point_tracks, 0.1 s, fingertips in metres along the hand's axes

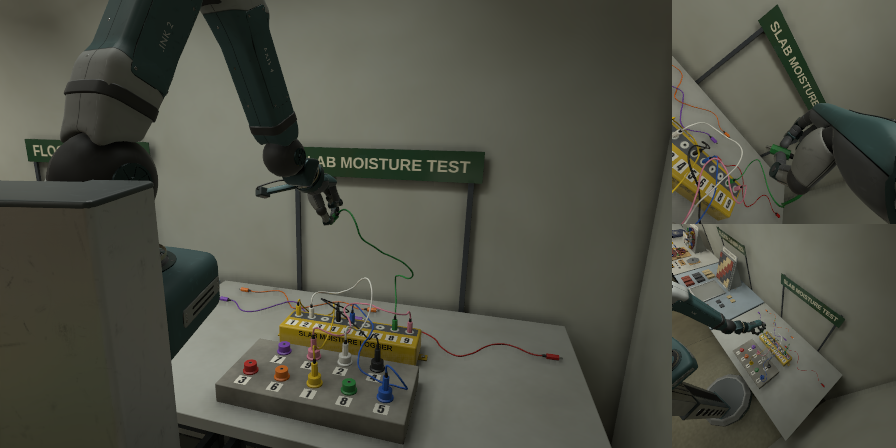R -2 -9 967, 35 83 43, 28 -53 80, 2, tips 18 33 108, 19 56 110, 6 45 63. Base. Camera 597, 0 -97 -25
0: (313.9, 171.4, 0.916)
1: (332.7, 221.6, 0.959)
2: (335.5, 216.3, 0.976)
3 thumb: (0.018, 0.033, 0.108)
4 index: (0.019, 0.056, 0.110)
5 middle: (0.006, 0.045, 0.063)
base: (0.000, 0.000, 0.000)

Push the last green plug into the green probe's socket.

0: (314.2, 183.5, 0.876)
1: (339.6, 235.2, 0.905)
2: (341.6, 230.8, 0.923)
3 thumb: (0.021, 0.059, 0.089)
4 index: (0.025, 0.030, 0.086)
